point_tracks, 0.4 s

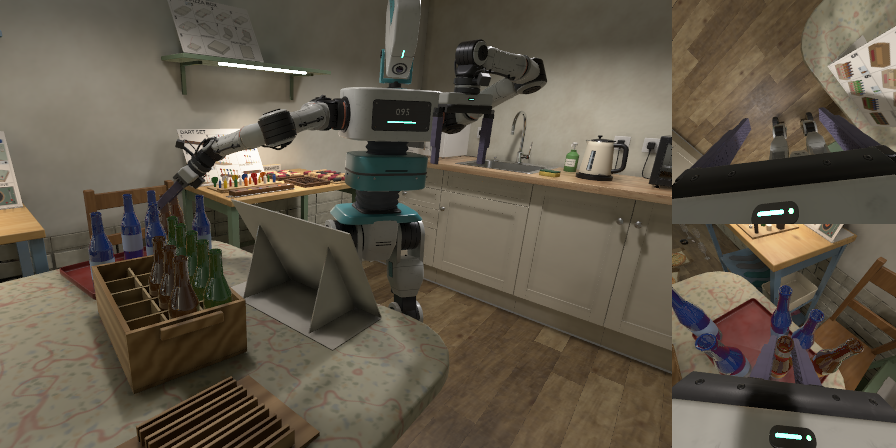R -566 -65 1280, -73 66 19, -1 -29 96, 28. L 323 -171 1043, -4 96 28, -96 4 -27, 128. Base. Camera 1250, 4 -96 -28
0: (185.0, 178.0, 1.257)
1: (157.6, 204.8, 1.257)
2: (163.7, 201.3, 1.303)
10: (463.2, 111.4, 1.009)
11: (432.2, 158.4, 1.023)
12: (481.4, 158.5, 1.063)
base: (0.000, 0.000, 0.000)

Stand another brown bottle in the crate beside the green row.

0: (184.1, 168.3, 1.247)
1: (158.3, 194.4, 1.260)
2: (160.9, 193.1, 1.280)
10: (463.1, 111.3, 1.009)
11: (432.1, 158.4, 1.023)
12: (481.4, 158.5, 1.063)
